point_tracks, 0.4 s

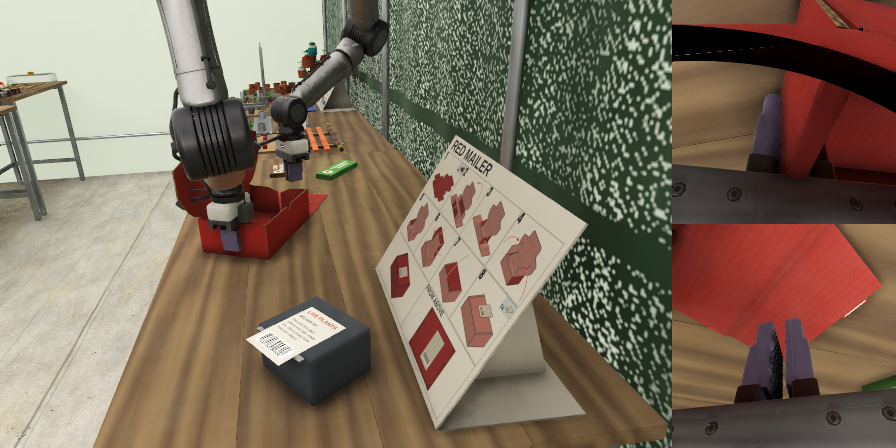R -114 -131 1360, 4 92 38, -54 -30 79, 7. L -219 42 1076, 4 92 39, 31 -38 87, 9. Base. Camera 1277, -4 -92 -39
0: (289.6, 131.0, 1.314)
1: (295.4, 176.0, 1.349)
2: (290.6, 173.7, 1.370)
10: (226.5, 189.7, 1.029)
11: (236.5, 239.6, 1.089)
12: (229.9, 245.2, 1.063)
base: (0.000, 0.000, 0.000)

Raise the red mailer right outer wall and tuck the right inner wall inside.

0: (297.6, 138.2, 1.367)
1: (300.0, 181.2, 1.404)
2: (300.6, 179.1, 1.422)
10: (227.3, 193.9, 1.032)
11: (236.2, 244.4, 1.087)
12: (231.8, 248.3, 1.070)
